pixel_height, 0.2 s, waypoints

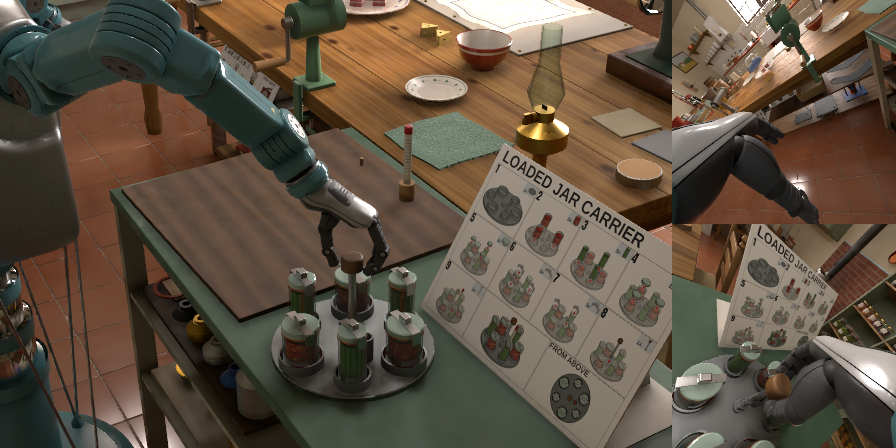R 13 872 1328, 0 100 -1, 96 0 -29, 40, tips 15 19 124, 23 74 125, 6 74 125. L -548 899 2104, 0 100 0, -55 0 -83, 96, tips 15 12 123, 21 -106 124, 4 -106 125. Base. Camera 1036, -1 52 85, 100 1 0

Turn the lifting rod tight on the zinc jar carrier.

R351260165501448500497t500502500i500498500m500498500 L082072137
